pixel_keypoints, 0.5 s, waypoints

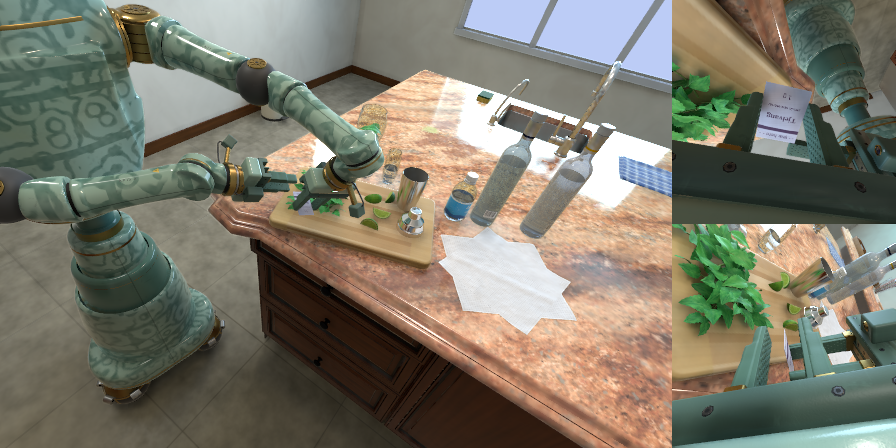R -114 -96 770, 78 -2 63, 56 -43 -71, 28. L -69 -45 766, -55 42 72, -78 4 -62, 41. Camera 627, 12 -72 -68

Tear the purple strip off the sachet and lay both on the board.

R407444506 L498430500460470503479470497
